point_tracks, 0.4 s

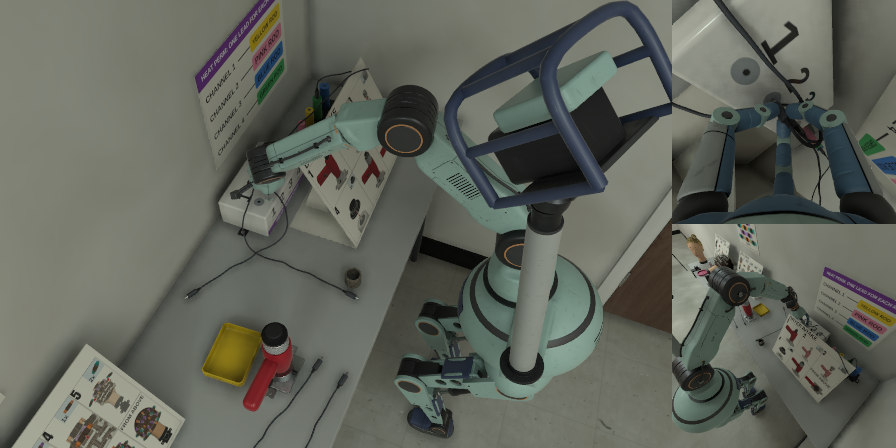R -179 -114 1518, -11 6 99, -10 -99 5, 8, tips 0 -15 144, 9 6 145, -10 5 145. Base. Camera 1276, 0 -59 -81
0: (265.7, 172.2, 1.399)
1: (266.6, 184.4, 1.517)
2: (265.6, 173.6, 1.518)
3: (0.000, -0.015, 0.144)
4: (0.009, 0.006, 0.145)
5: (-0.010, 0.005, 0.145)
base: (0.000, 0.000, 0.000)

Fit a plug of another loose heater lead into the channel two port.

0: (266.2, 175.3, 1.411)
1: (267.2, 187.8, 1.529)
2: (266.0, 175.6, 1.531)
3: (0.000, -0.003, 0.138)
4: (-0.020, -0.005, 0.124)
5: (0.019, -0.004, 0.124)
